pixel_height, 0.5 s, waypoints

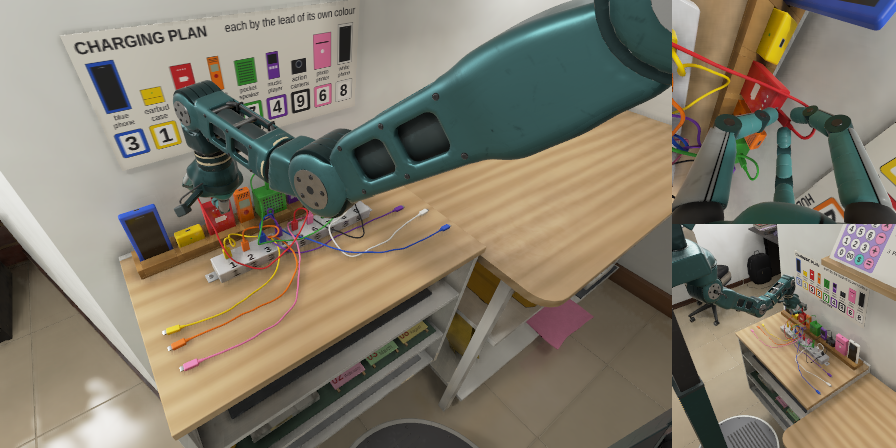R -257 461 609, -35 78 52, -44 -63 64, 19, tips 0 -17 153, 15 9 153, -15 9 153. Base. Camera 592, 1 67 74, 100 -1 0

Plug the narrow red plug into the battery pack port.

R211189139501500501501t500500500i500500500m500500500 B500500500
